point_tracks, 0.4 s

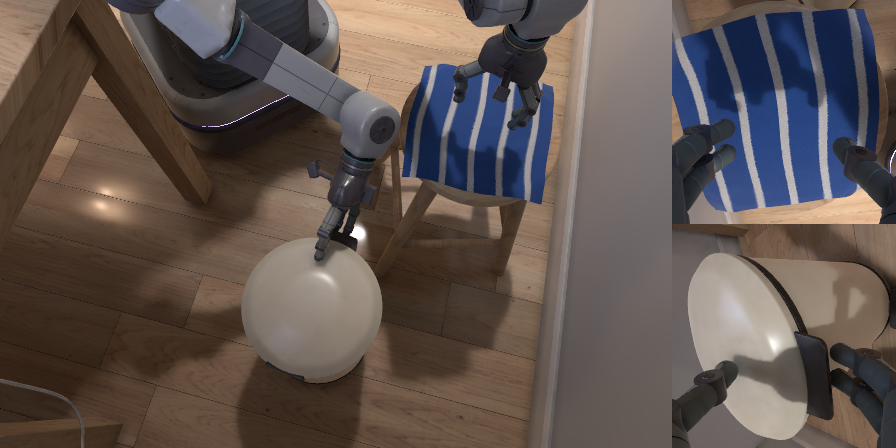R -10 33 888, -28 84 46, 37 -35 86, 75, tips 0 -47 145, 12 45 146, -12 45 146. L 251 -194 803, -3 38 92, -90 -40 14, 79, tips 0 49 145, 12 -47 146, -12 -47 146. Camera 1217, 0 -34 -94
0: (348.8, 183.1, 0.833)
1: (319.3, 251.4, 0.848)
2: (339.0, 231.4, 0.929)
3: (0.000, -0.047, 0.145)
4: (0.012, 0.045, 0.146)
5: (-0.012, 0.045, 0.146)
10: (513.9, 54.1, 0.692)
11: (459.0, 94.3, 0.810)
12: (516.2, 116.5, 0.796)
13: (0.000, 0.049, 0.145)
14: (0.012, -0.047, 0.146)
15: (-0.012, -0.047, 0.146)

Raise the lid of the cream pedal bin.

0: (347.3, 181.8, 0.806)
1: (318.0, 252.1, 0.826)
2: (338.1, 229.5, 0.906)
3: (0.000, -0.046, 0.145)
10: (514.0, 53.8, 0.691)
11: (459.1, 94.2, 0.809)
12: (516.5, 116.3, 0.795)
14: (0.012, -0.048, 0.146)
15: (-0.012, -0.048, 0.146)
